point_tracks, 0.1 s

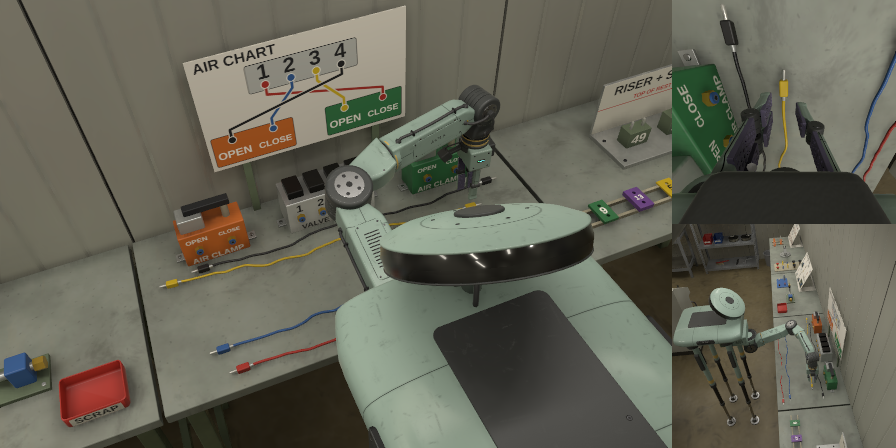R 326 -90 1521, 7 68 73, 26 69 -67, 30. Base. Camera 1996, -7 -68 -73
0: (472.4, 148.7, 1.434)
1: (463.9, 179.5, 1.538)
2: (472.2, 193.0, 1.504)
base: (0.000, 0.000, 0.000)

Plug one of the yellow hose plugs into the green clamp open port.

0: (472.2, 150.3, 1.437)
1: (463.8, 181.0, 1.542)
2: (472.1, 194.5, 1.508)
